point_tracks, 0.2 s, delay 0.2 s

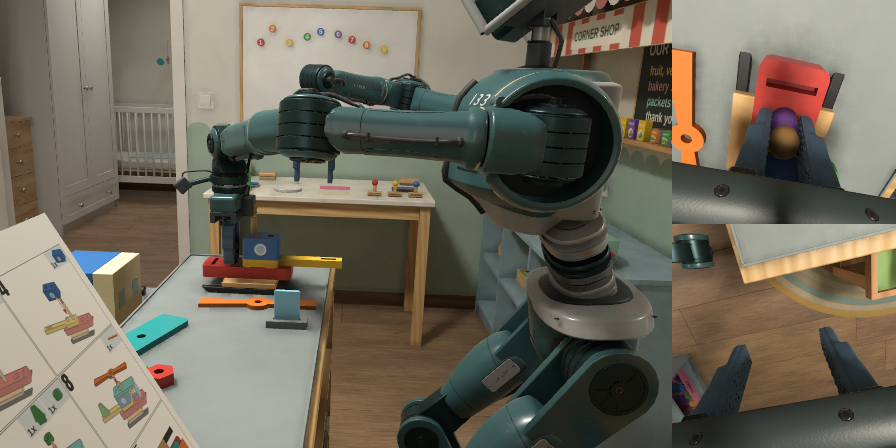R -49 -105 1281, -5 97 24, -100 -5 1, 62. L -196 57 1087, -2 97 24, 6 -24 97, 23. Base. Camera 391, 3 -97 -24
0: (314.8, 120.6, 1.252)
1: (331.1, 176.6, 1.280)
2: (294.1, 174.6, 1.281)
10: (228.8, 190.4, 1.058)
11: (232.9, 250.3, 1.107)
12: (227.6, 256.9, 1.066)
base: (0.000, 0.000, 0.000)

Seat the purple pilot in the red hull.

0: (314.7, 120.7, 1.252)
1: (331.0, 176.7, 1.280)
2: (294.0, 174.7, 1.281)
10: (228.8, 190.9, 1.058)
11: (233.6, 249.9, 1.113)
12: (226.8, 258.3, 1.060)
